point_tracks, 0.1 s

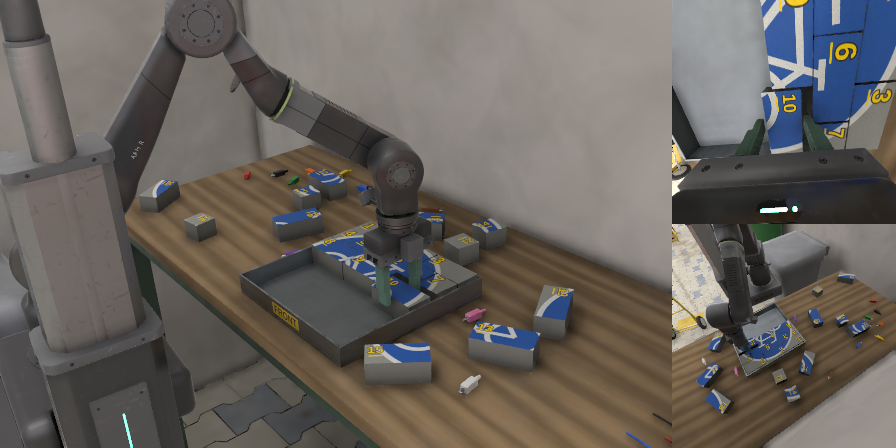R 108 113 1270, 7 90 43, 80 -30 51, 55. Camera 1555, -7 -90 -43
0: (396.7, 225.9, 1.218)
1: (381.8, 297.5, 1.251)
2: (415.6, 282.0, 1.289)

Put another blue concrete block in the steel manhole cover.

0: (397.0, 226.2, 1.218)
1: (380.4, 298.5, 1.249)
2: (417.7, 281.1, 1.291)
